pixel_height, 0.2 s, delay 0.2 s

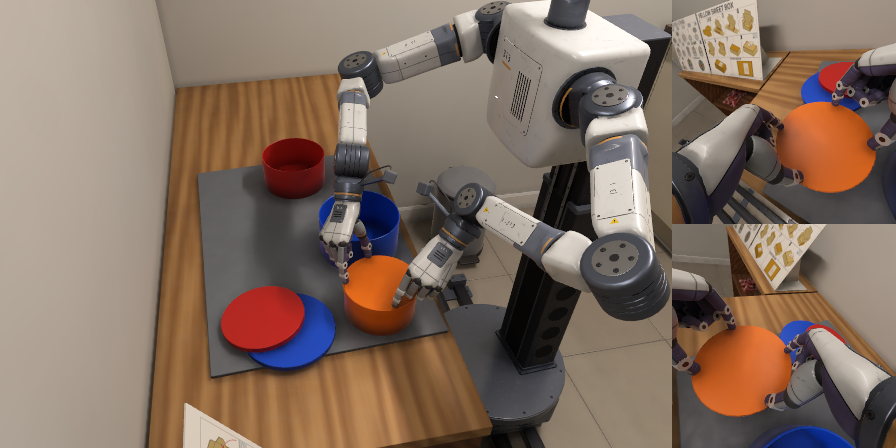R 35 823 842, 29 94 -19, -56 0 -83, 51, tips 15 2 125, 15 92 126, 6 44 73, -10 40 65, -21 39 59. L 136 823 775, -29 94 19, 55 1 83, 51, tips 15 -1 125, 15 -92 126, 6 -44 74, -10 -40 65, -21 -39 59. Base. Camera 935, -1 64 77, 100 1 0

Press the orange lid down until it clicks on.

R346259114499500501503t500498499i500502499m500500501r500500500l500500501 L417291114500499500502t500500500i501499500r500500500l501500500 B500500500
